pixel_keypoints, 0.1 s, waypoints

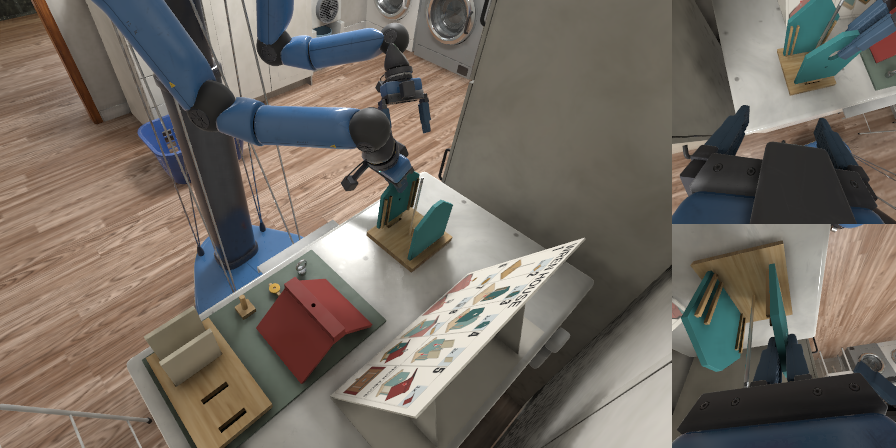R 141 -92 904, 36 34 87, -66 -56 50, 13. L 182 -236 1013, 18 97 15, -96 21 -21, 94. Base. Camera 1605, 2 -68 -74

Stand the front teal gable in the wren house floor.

R547401501564442505557436497 L563287499549366500590355500 B499499500
